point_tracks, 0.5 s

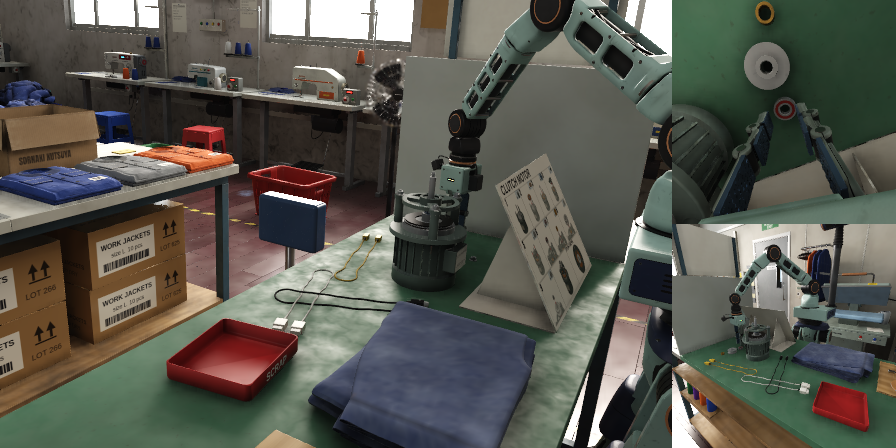R 291 31 1460, -5 95 31, 64 -21 74, 34. Base. Camera 520, 5 -95 -31
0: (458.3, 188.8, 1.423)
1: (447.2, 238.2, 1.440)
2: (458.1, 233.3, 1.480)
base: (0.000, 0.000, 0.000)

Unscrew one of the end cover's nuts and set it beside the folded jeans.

0: (460.4, 168.5, 1.400)
1: (447.8, 217.6, 1.427)
2: (461.6, 215.8, 1.447)
